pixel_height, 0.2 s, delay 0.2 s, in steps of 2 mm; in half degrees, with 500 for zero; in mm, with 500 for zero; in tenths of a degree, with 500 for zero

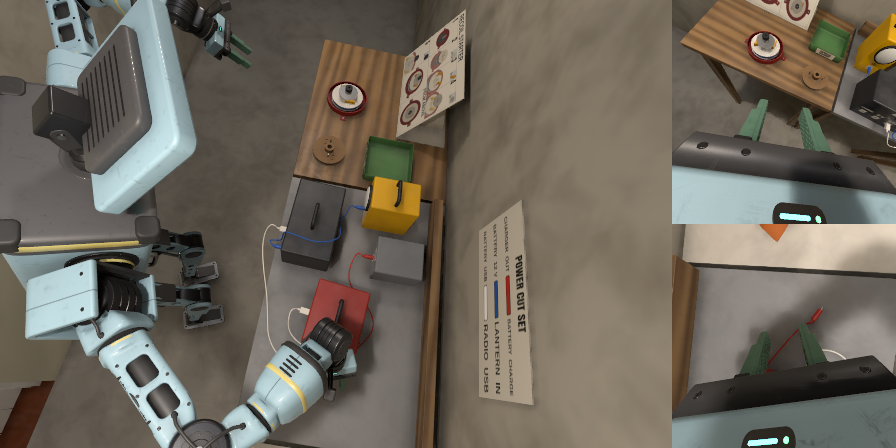R 99 979 -43, 10 86 -50, -99 1 -17, 40. L -177 823 865, 71 70 5, 7 0 -100, 45. Base. Camera 1912, 10 92 38, 99 -11 0

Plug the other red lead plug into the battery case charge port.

R322391453501536501500 L246056544
